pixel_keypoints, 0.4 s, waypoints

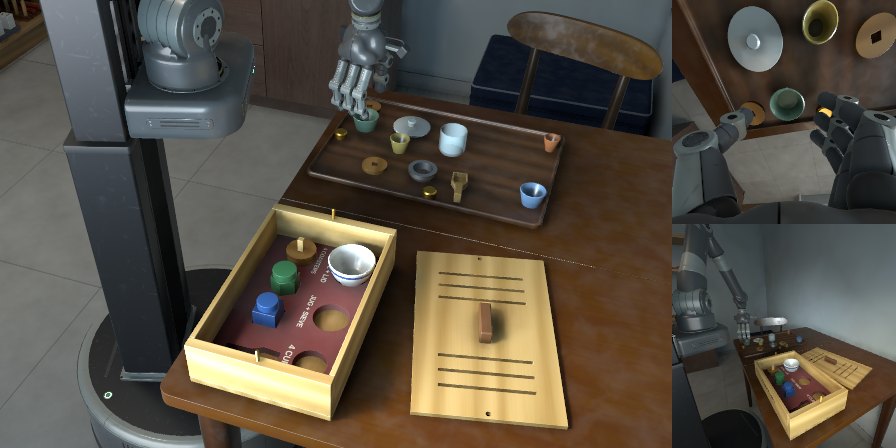R 68 -286 1666, 3 73 68, -59 56 -58, 84, tips 0 -55 176, 30 52 178, 0 52 178, -30 52 178. Base. Camera 936, 1 -77 -64

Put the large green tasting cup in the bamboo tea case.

R529237500541293499517325502t500503500i500498500m500497500r500498500 B500500500
